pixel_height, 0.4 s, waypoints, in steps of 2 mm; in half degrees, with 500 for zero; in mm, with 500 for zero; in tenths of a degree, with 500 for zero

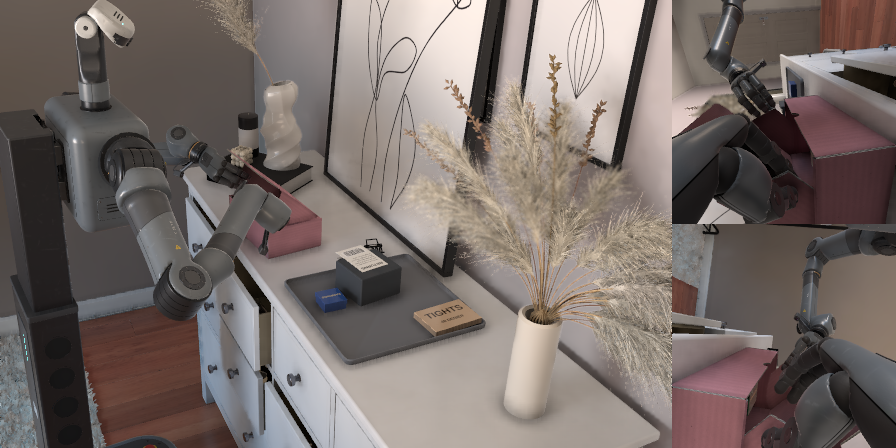R -150 839 1710, 36 52 77, -85 -16 50, 37, tips 16 17 123, 26 71 124, 6 71 124, -15 72 121. L -244 846 1913, 84 53 14, -27 16 95, 0, tips 16 -37 122, 24 -51 125, 6 -53 123, -14 -61 120. Base. Camera 1922, 1 45 89, 100 -3 0

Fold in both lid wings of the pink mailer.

R267220545490495527553t500473500i503529501m500531501r497530500 L241184538500500500500t502493498i499507497m500501499r500500500 B500500500
